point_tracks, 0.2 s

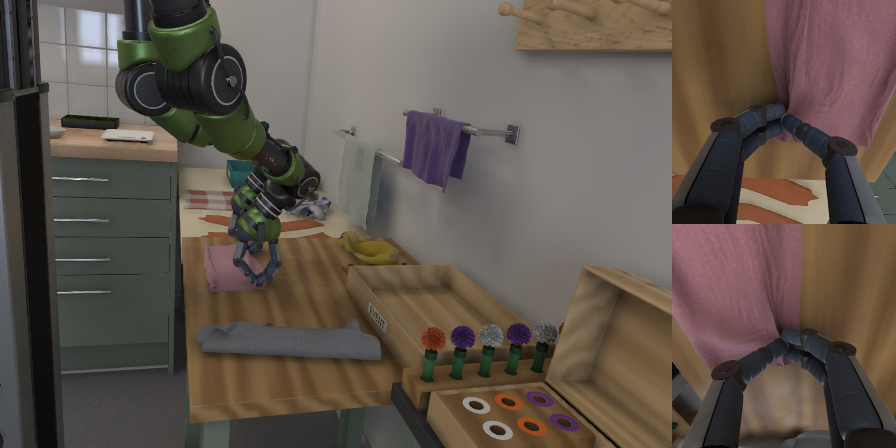R -168 114 1127, -9 96 28, 97 2 25, 0, tips 0 -5 142, 12 6 145, -12 6 144. L -216 55 1311, -9 96 28, -97 -2 -25, 0, tips 0 6 143, 12 -8 145, -12 -7 145. Camera 455, 10 -95 -28
0: (258.4, 222.7, 1.093)
1: (250.8, 276.9, 1.124)
2: (260.3, 276.9, 1.129)
3: (0.000, -0.005, 0.142)
4: (0.012, 0.006, 0.145)
5: (-0.012, 0.006, 0.144)
10: (249.5, 198.2, 1.277)
11: (243.4, 245.4, 1.308)
12: (251.6, 245.4, 1.313)
13: (0.000, 0.006, 0.143)
14: (0.012, -0.008, 0.145)
15: (-0.012, -0.007, 0.145)

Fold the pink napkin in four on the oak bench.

0: (258.1, 224.0, 1.093)
1: (250.4, 278.2, 1.124)
2: (259.9, 278.1, 1.129)
3: (0.000, 0.005, 0.137)
4: (0.012, -0.003, 0.141)
5: (-0.012, -0.002, 0.141)
10: (249.4, 198.9, 1.278)
11: (243.2, 246.0, 1.309)
12: (251.4, 246.0, 1.314)
13: (0.000, -0.005, 0.138)
14: (0.012, 0.001, 0.142)
15: (-0.012, 0.001, 0.142)
